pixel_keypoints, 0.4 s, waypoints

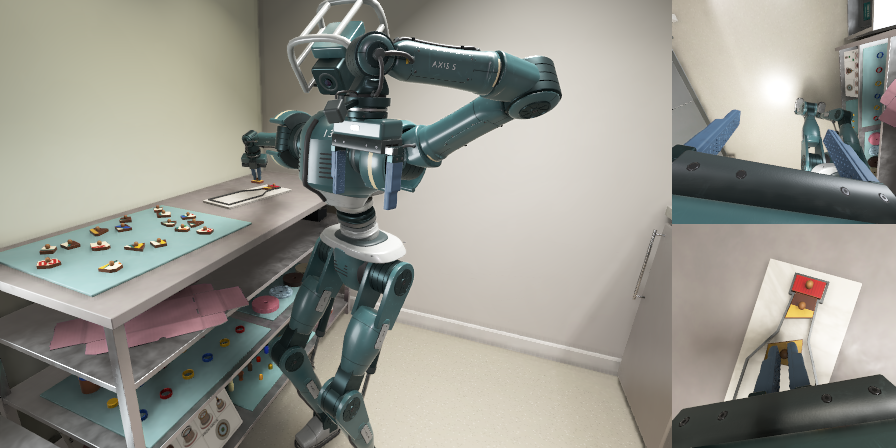R -376 -223 1831, 0 74 67, 100 4 -4, 11. L 44 -50 632, -3 95 32, -65 -26 71, 110. Base. Camera 1335, 3 -95 -32

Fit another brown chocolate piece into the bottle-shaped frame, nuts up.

R422400517425431517428431516 L530341500 B500500500
